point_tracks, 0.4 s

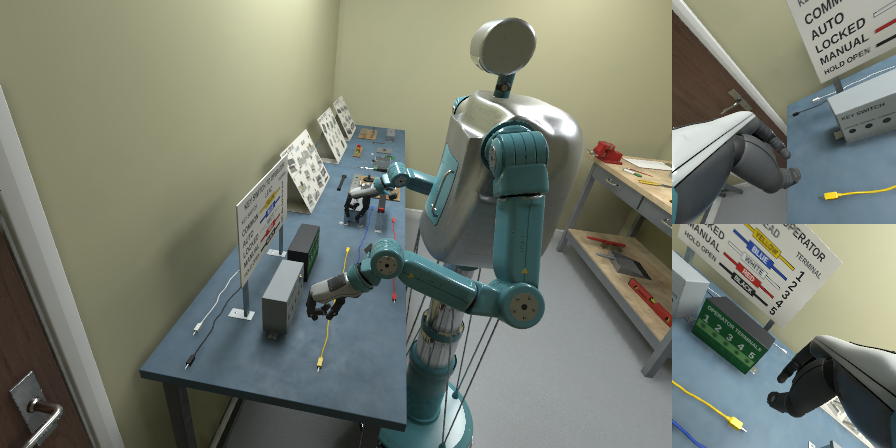R 61 -32 1339, -28 85 45, -95 -32 2, 8, tips 16 30 124, 15 62 125, 6 43 74. L -33 213 846, -17 79 59, 97 2 25, 8, tips 16 -30 124, 15 -62 125, 6 -44 74. Base. Camera 770, 8 -88 -48
0: (361.7, 185.2, 1.285)
1: (355.3, 215.6, 1.339)
2: (348.0, 213.2, 1.339)
3: (0.016, 0.030, 0.124)
4: (0.015, 0.062, 0.125)
5: (0.006, 0.043, 0.074)
10: (329.2, 278.3, 0.776)
11: (326.9, 314.3, 0.850)
12: (315.0, 314.8, 0.843)
13: (0.016, -0.030, 0.124)
14: (0.015, -0.062, 0.125)
15: (0.006, -0.044, 0.074)
base: (0.000, 0.000, 0.000)

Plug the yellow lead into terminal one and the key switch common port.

0: (356.6, 200.6, 1.286)
1: (353.6, 226.8, 1.363)
2: (346.0, 224.8, 1.364)
3: (0.015, 0.029, 0.124)
4: (0.015, 0.064, 0.126)
10: (329.8, 285.0, 0.836)
11: (327.9, 327.7, 0.883)
12: (315.8, 326.5, 0.879)
13: (0.015, -0.029, 0.124)
14: (0.015, -0.064, 0.126)
